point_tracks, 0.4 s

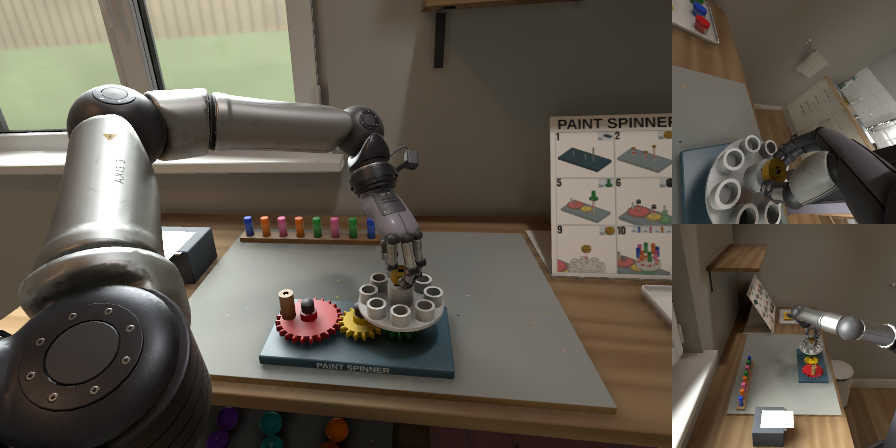R 89 65 555, 7 90 42, 36 38 -86, 25, tips 13 18 104, 20 56 105, 6 56 105, -8 34 55. Base. Camera 435, -6 -90 -43
0: (400.4, 187.9, 0.504)
1: (392.4, 262.7, 0.574)
2: (408.7, 278.4, 0.536)
3: (0.013, 0.018, 0.104)
4: (0.020, 0.056, 0.105)
5: (0.006, 0.056, 0.105)
6: (-0.008, 0.034, 0.055)
base: (0.000, 0.000, 0.000)

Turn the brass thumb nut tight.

0: (400.1, 187.9, 0.505)
1: (402.6, 264.9, 0.567)
2: (397.2, 275.4, 0.544)
3: (0.014, 0.031, 0.102)
4: (0.019, 0.050, 0.104)
5: (0.005, 0.052, 0.103)
6: (-0.008, 0.034, 0.052)
